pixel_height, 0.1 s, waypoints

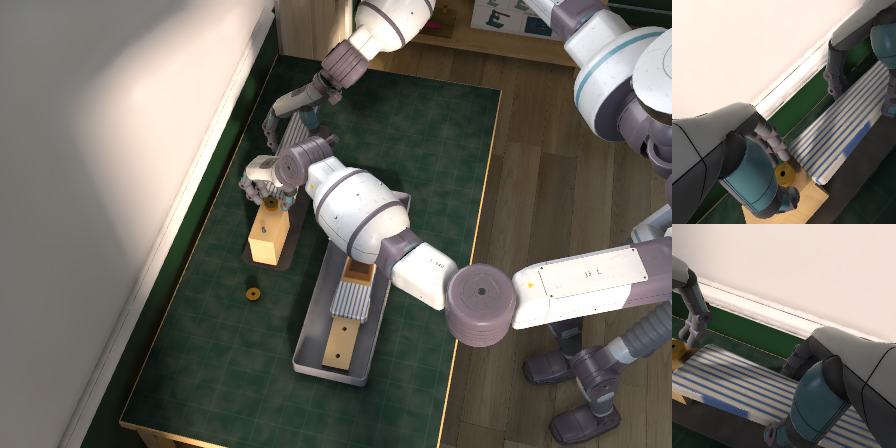R -131 1386 1214, -7 95 -31, -98 0 21, 63, tips 21 12 153, 29 96 154, 6 95 154. L -165 1361 1035, 0 100 -1, 86 0 -51, 40, tips 22 -28 153, 30 -88 155, 6 -88 155. Base. Camera 1503, -1 82 58, 100 2 0

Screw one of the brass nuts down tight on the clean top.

R291146111500501499486t500535495i500478496m500488497 L272198141500499500501t500500500i500500500m500500500 B500500500
